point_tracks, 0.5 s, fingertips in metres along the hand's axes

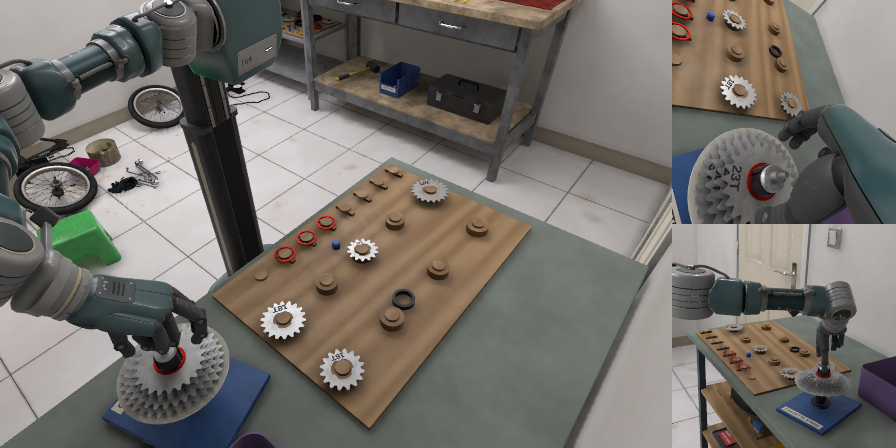R -232 154 582, 6 76 65, 96 -22 18, 72, tips 15 3 125, 24 91 126, 6 90 125, -10 40 66, -21 39 60. Base. Camera 653, -4 -74 -67
0: (128.3, 277.5, 0.505)
1: (124.8, 348.0, 0.574)
2: (196.1, 329.5, 0.590)
3 thumb: (0.015, 0.003, 0.125)
4 index: (0.024, 0.091, 0.126)
5 middle: (0.006, 0.090, 0.125)
6 ring: (-0.010, 0.040, 0.066)
7 little: (-0.021, 0.039, 0.060)
base: (0.000, 0.000, 0.000)

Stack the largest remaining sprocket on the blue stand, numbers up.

0: (198.5, 213.3, 0.540)
1: (178.5, 288.0, 0.609)
2: (261.1, 269.6, 0.627)
3 thumb: (0.015, -0.011, 0.124)
4 index: (0.024, 0.105, 0.125)
5 middle: (0.006, 0.105, 0.125)
7 little: (-0.022, 0.039, 0.059)
